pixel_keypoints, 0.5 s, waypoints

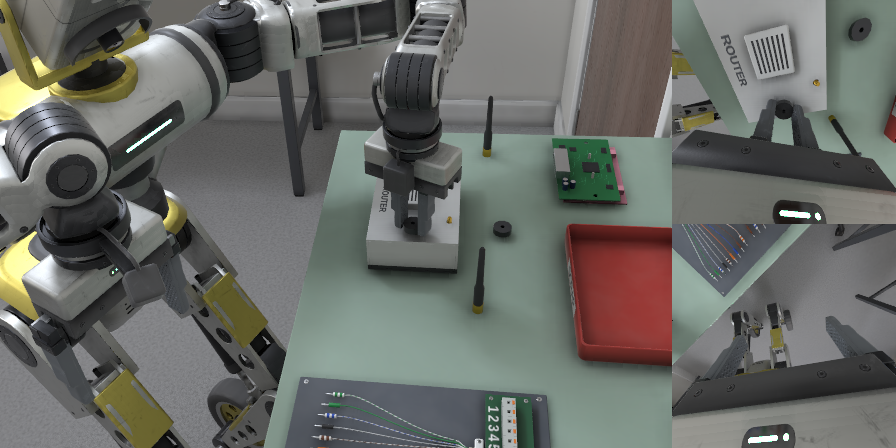R -186 106 678, 7 75 66, -56 58 -59, 110. L 100 -4 978, 7 75 66, 84 32 -45, 23. Base. Camera 725, -7 -75 -66

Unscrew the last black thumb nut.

R258529500 L575382500587487516563501484 B500500500
